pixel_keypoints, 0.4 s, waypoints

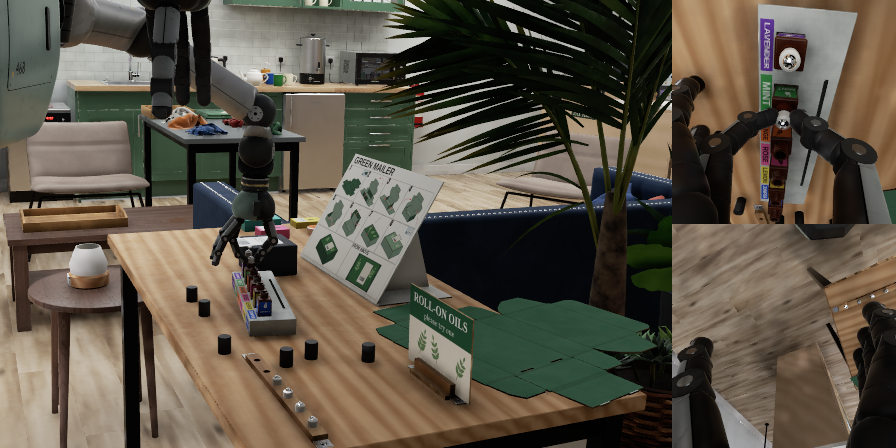R -166 -130 845, -4 97 22, -5 -22 97, 126, tips 0 -75 145, 23 74 147, 0 74 147, -23 74 147. L -183 71 1788, -7 98 21, 97 2 23, 7, tips 0 13 144, 23 -78 145, 0 -12 146, -23 -78 145. Base. Camera 566, 3 -97 -22

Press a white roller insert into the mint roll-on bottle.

R338133502t500500500i500500500m500500500r500500500 L418467500419549500411548501t500476487i500500500m500537477r500500500 B500499500
